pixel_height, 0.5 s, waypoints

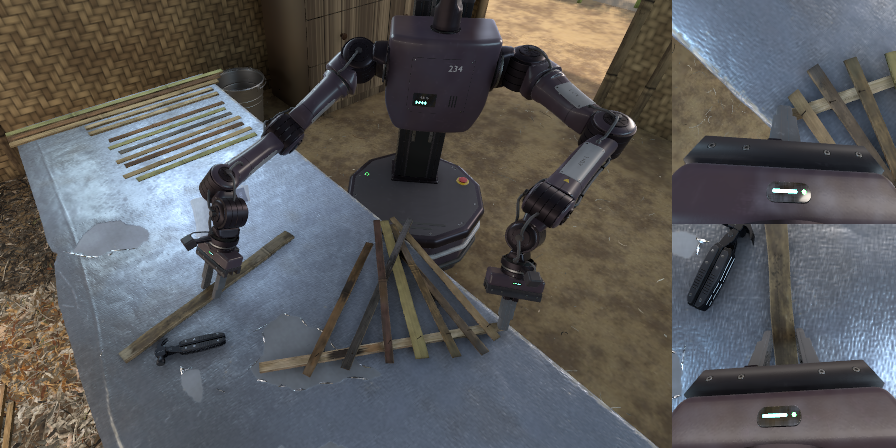R -304 810 581, -31 88 -35, -74 0 67, 33. L 371 803 480, -12 86 -49, -97 0 22, 0. Camera 827, 0 71 70, 100 0 0

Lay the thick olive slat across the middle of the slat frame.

R208283038500500500467 L502323021500500500501
